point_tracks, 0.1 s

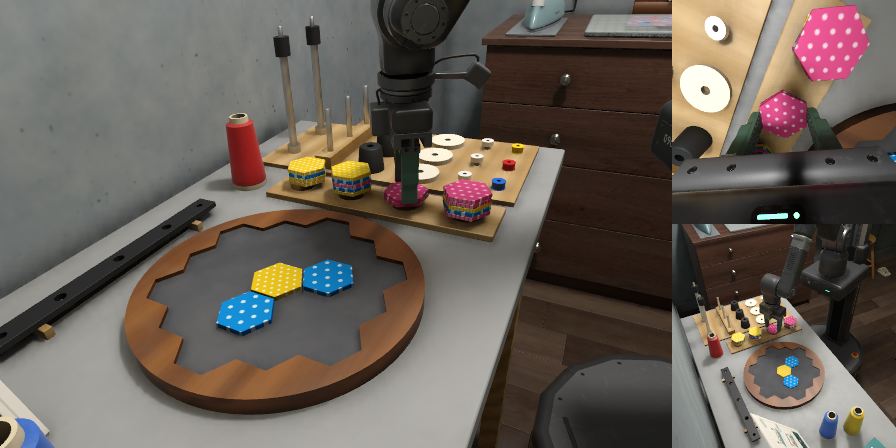R 96 -55 657, 7 86 51, 2 51 -86, 54. Camera 334, -7 -86 -51
0: (404.9, 96.3, 0.596)
1: (400.8, 171.6, 0.689)
2: (408.9, 195.2, 0.625)

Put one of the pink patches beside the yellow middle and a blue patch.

0: (403.5, 93.5, 0.592)
1: (399.8, 170.1, 0.683)
2: (407.3, 192.2, 0.623)
